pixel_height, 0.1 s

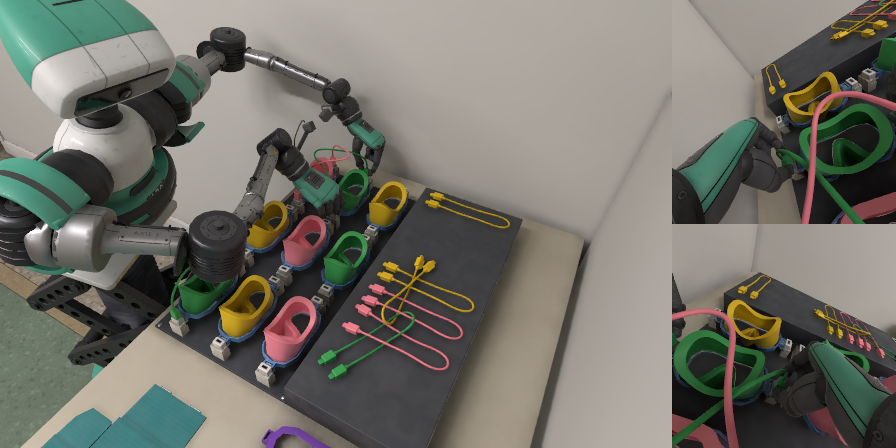R -8 739 861, 18 97 19, 82 -4 -57, 2, tips 17 35 123, 17 59 125, 7 45 63, -10 43 56, -22 41 51. L 84 733 1018, -3 99 -13, -91 2 42, 2, tips 14 -35 124, 16 -59 125, 7 -45 62, -10 -43 56, -22 -42 51. Base. Camera 740, 0 67 74, 100 0 0

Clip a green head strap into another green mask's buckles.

R332210000499500501498t504534483i506467482m500500500r500500500l501500500 L365171000500500501498t506465482i507534481m500500500r500500500l501500501 B500500500
